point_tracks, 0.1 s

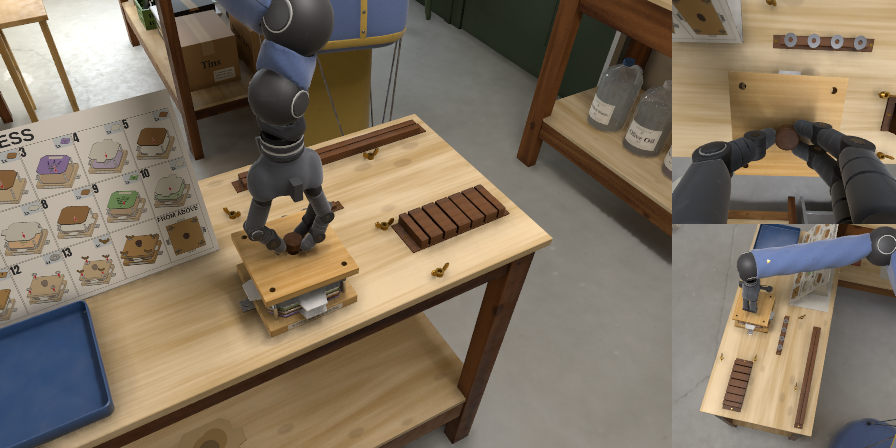R -73 24 893, 0 71 70, 90 -31 31, 19, tips 0 -20 176, 15 22 177, -15 21 178. Base. Camera 1626, 0 -71 -70
0: (284.7, 180.7, 0.809)
1: (278.2, 241.9, 0.887)
2: (300.7, 234.2, 0.899)
3: (0.000, -0.020, 0.176)
4: (0.015, 0.022, 0.177)
5: (-0.015, 0.021, 0.178)
base: (0.000, 0.000, 0.000)

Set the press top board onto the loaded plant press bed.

0: (283.3, 181.3, 0.811)
1: (282.6, 241.0, 0.891)
2: (296.5, 236.0, 0.898)
3: (0.000, 0.002, 0.166)
4: (0.015, 0.005, 0.171)
5: (-0.015, 0.002, 0.171)
